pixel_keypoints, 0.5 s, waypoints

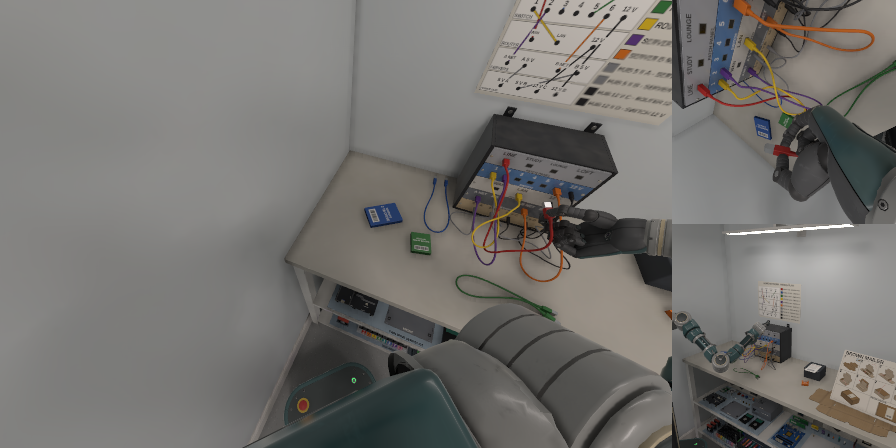R 419 -20 483, -85 -39 35, 19 40 90, 0, tips 17 35 107, 20 55 108, 7 45 63, -10 43 55, -22 42 50. Base. Camera 632, 0 -58 -82

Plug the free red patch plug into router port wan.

R742508647686462693683468673t502510495i501491495m500500500r500500500l501499501 B500500500
